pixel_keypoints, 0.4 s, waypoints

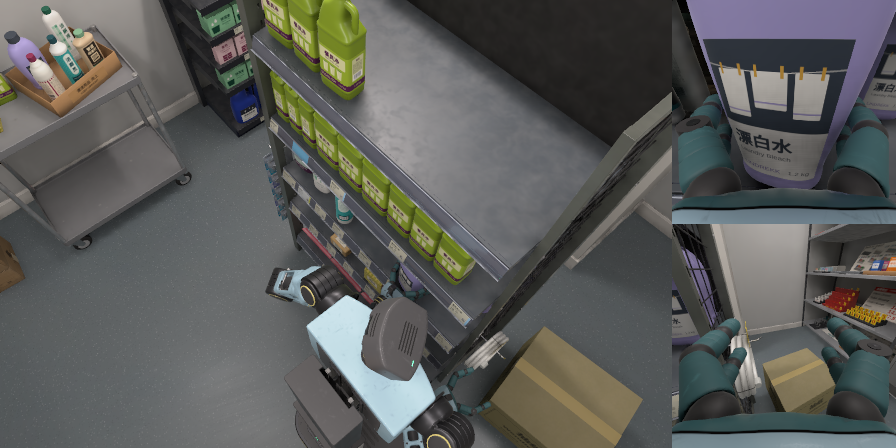R 422 494 1481, 94 -31 14, 34 82 -45, 90, tips 19 -53 131, 19 53 131, -19 53 131, -19 -53 131. L 267 180 1700, 75 -59 30, 67 65 -37, 112, tips 19 69 129, 19 -69 129, -19 -70 129, -19 69 129. Base. Camera 1655, -3 -48 -88

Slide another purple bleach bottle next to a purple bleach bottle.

R602764500631720499646768502t500501500i500500500m500500500r500500500 L545622492584607493558570491t500500501i500500500m500499500r500501500 B500500500
